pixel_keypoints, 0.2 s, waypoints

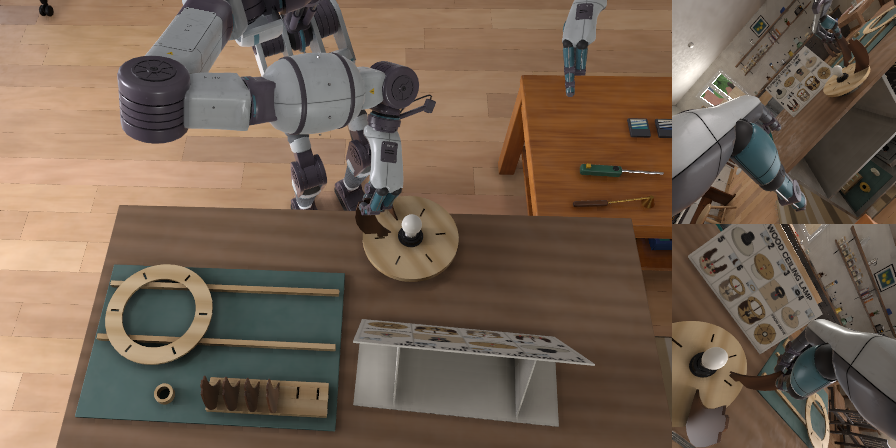R 71 -47 1388, -31 55 78, 11 83 -55, 0, tips 21 48 153, 34 68 154, 9 66 155. L 541 -339 1521, 13 78 61, 31 -62 72, 83, tips 21 14 152, 22 -125 154, 8 -54 93. Base. Camera 1394, -4 -51 -86

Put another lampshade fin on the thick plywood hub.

R554412500t500513496i498494498m499493497 L739203500735262502732294498t501500501i500496499m500500500 B500500500
